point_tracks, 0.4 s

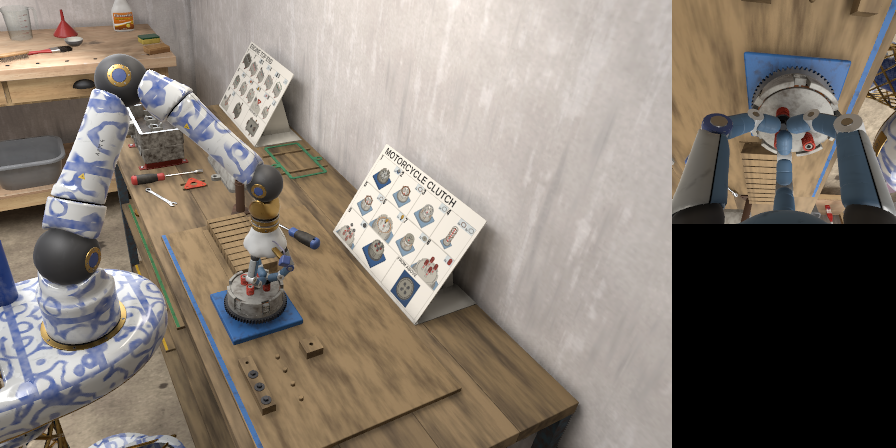R -159 127 1238, -6 83 55, -100 -3 -7, 9, tips 0 -13 132, 11 6 133, -10 6 133. Base. Camera 919, 7 -83 -56
0: (264.2, 235.7, 1.172)
1: (270.9, 279.3, 1.239)
2: (258.2, 279.0, 1.237)
3: (0.000, -0.013, 0.132)
4: (0.011, 0.006, 0.133)
5: (-0.010, 0.006, 0.133)
base: (0.000, 0.000, 0.000)

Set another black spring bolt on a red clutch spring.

0: (264.1, 235.7, 1.172)
1: (274.9, 279.4, 1.240)
2: (254.0, 278.9, 1.237)
3: (0.000, -0.022, 0.132)
4: (0.019, 0.010, 0.133)
5: (-0.019, 0.011, 0.133)
